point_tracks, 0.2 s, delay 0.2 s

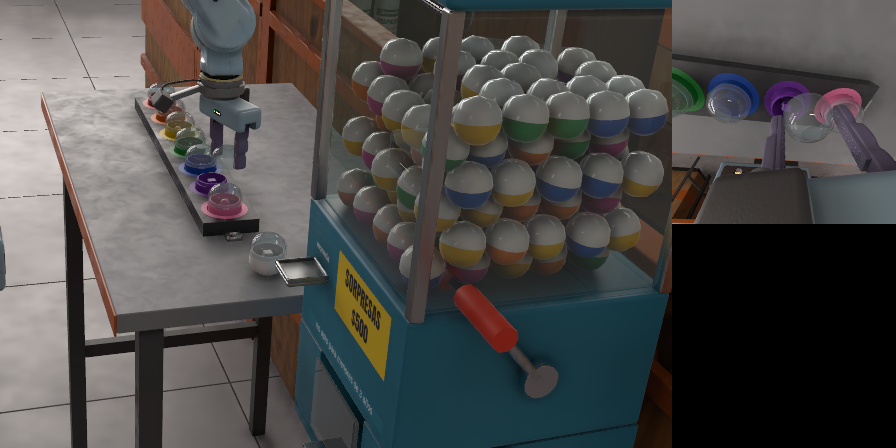R -178 -115 1637, -8 90 43, 64 38 -67, 49. Base. Camera 703, 8 -90 -43
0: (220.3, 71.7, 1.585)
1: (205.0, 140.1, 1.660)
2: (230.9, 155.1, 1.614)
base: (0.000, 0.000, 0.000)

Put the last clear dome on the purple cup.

0: (205.3, 80.1, 1.601)
1: (191.2, 147.8, 1.675)
2: (215.2, 162.3, 1.631)
